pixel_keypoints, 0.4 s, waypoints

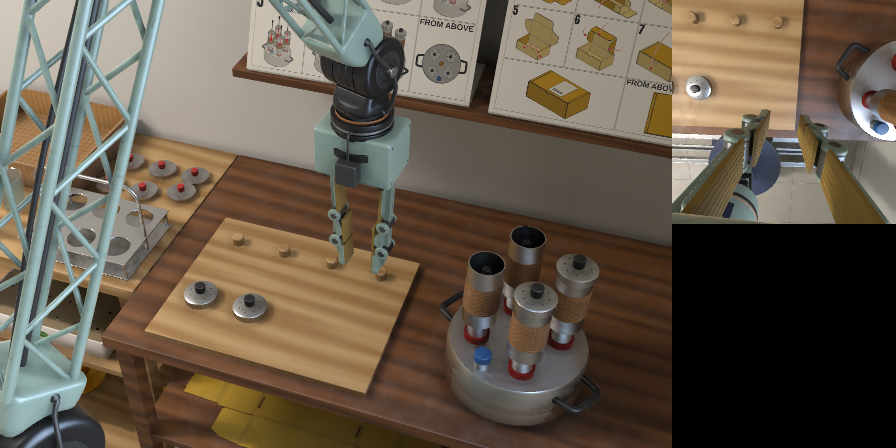R 41 44 1351, 2 78 63, 91 25 -34, 42. Camera 1145, 0 -76 -64

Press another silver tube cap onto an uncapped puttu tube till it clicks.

R451473568438549565470564566
